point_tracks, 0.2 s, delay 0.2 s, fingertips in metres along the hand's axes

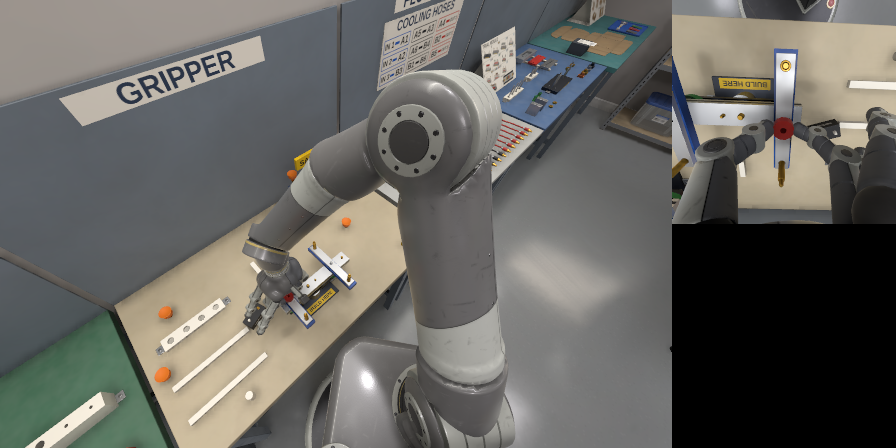R -140 207 771, 0 60 80, -73 54 -41, 22, tips 0 -25 176, 30 111 168, 0 21 177, -30 111 168. Base. Camera 1725, 0 -59 -80
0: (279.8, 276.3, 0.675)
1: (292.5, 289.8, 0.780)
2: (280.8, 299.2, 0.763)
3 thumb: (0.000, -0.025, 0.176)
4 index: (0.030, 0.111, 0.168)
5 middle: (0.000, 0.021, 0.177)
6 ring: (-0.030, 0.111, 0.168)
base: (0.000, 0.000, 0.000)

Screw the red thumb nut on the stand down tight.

0: (279.8, 276.1, 0.675)
1: (291.2, 294.9, 0.770)
2: (282.0, 293.6, 0.772)
3 thumb: (0.000, -0.009, 0.170)
4 index: (0.030, 0.099, 0.175)
5 middle: (0.000, 0.000, 0.169)
6 ring: (-0.030, 0.099, 0.175)
